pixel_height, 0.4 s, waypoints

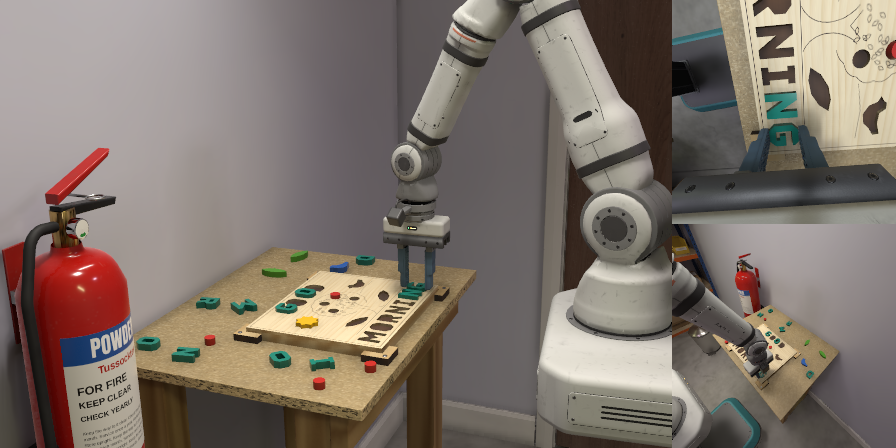R 130 543 1442, 0 100 0, -92 0 40, 35. Base. Camera 579, -1 29 96, 100 3 0

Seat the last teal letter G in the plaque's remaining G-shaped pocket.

R416280036500501500515 B500500500
